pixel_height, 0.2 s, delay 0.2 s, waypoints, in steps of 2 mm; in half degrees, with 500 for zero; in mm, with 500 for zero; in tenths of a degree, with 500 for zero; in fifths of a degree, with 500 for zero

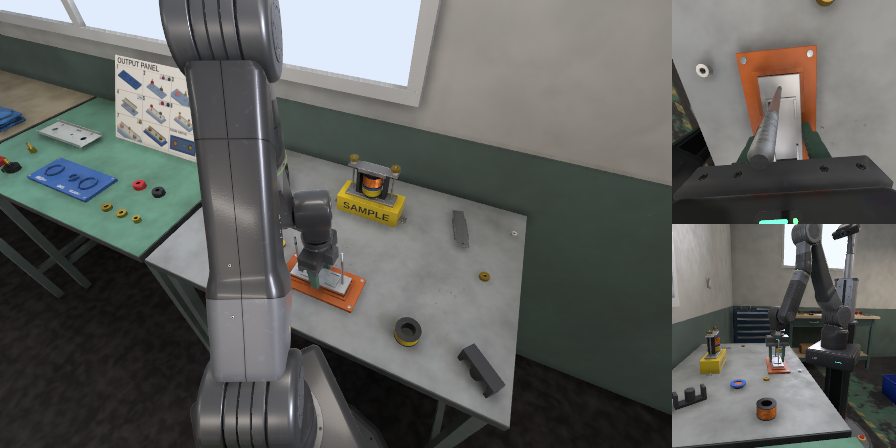R -39 675 462, 2 100 -1, 42 0 91, 49. Base. Head -27 47. Camera 1508, 0 73 68, 100 0 0

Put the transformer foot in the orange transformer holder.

R319274414500500500490 B500500500 E501500
